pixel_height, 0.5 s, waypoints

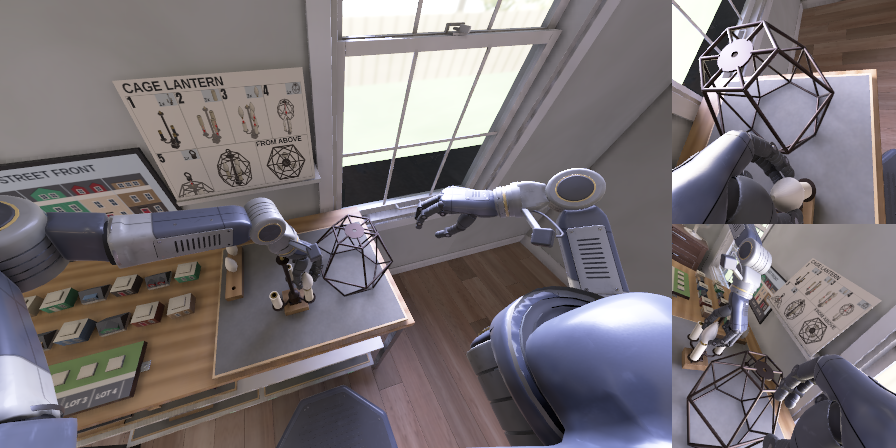R 222 393 349, -32 94 14, -86 -35 37, 36, tips 15 21 124, 23 72 125, 6 72 125, -10 40 66, -21 39 59. L -77 532 288, -10 93 -35, -57 -34 -75, 30, tips 14 -24 124, 24 -69 125, 6 -69 125, -10 -40 66, -21 -39 59. Base. Camera 707, 0 74 68, 100 0 0

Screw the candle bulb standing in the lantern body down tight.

R430227314500500500499t500500500i500500500m500500500r500500500l500500499 L306280175499597500483t504475493i498512497m500512496r500500495l502500495 B500500500
